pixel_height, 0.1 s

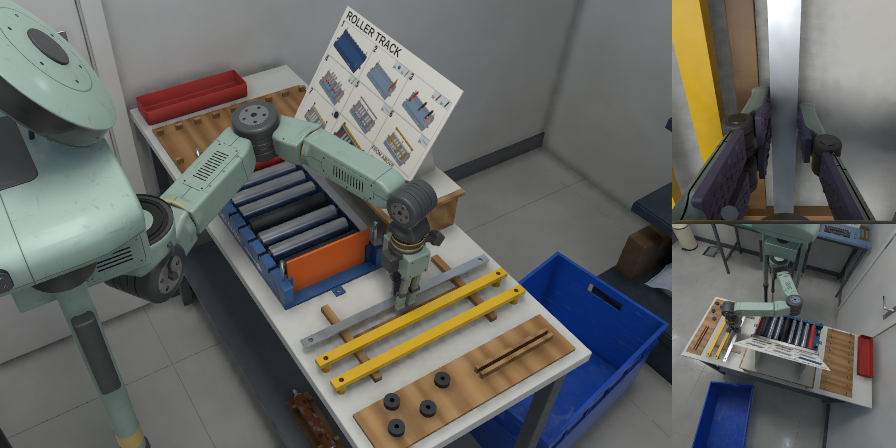R 145 1040 901, 0 100 0, -52 0 86, 20. Base. Camera 1076, 1 68 73, 100 -1 0

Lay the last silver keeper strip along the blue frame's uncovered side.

R398278078500503500489 B500500500
